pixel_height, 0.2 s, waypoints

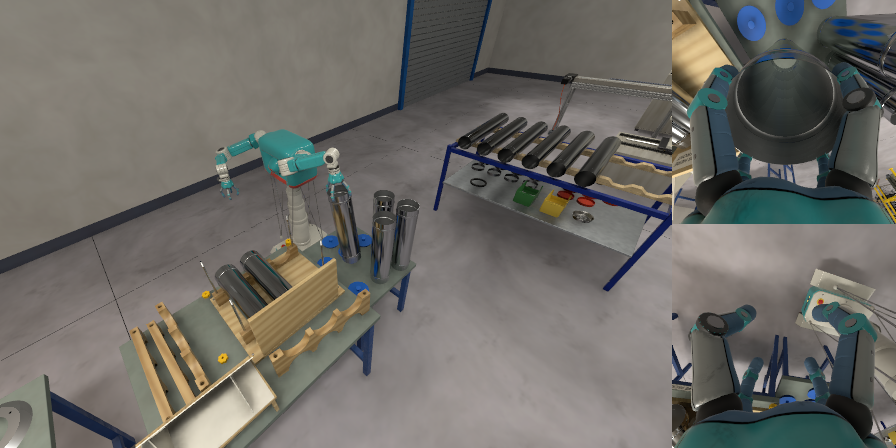R -825 1119 1723, 0 100 0, 98 0 22, 79, tips 0 -46 123, 47 0 123, 0 46 123, -47 0 123. L -23 844 1281, 13 99 -5, 43 -1 90, 121, tips 0 69 123, 66 0 124, 0 -66 124, -68 0 123. Base. Camera 1464, -3 64 77, 100 4 0

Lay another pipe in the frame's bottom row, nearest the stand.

R230194345500500500501t500500500i500500500m500500500r500500500 L329189643498514494485t501477504i453498499m502548499r550498500 B500500500
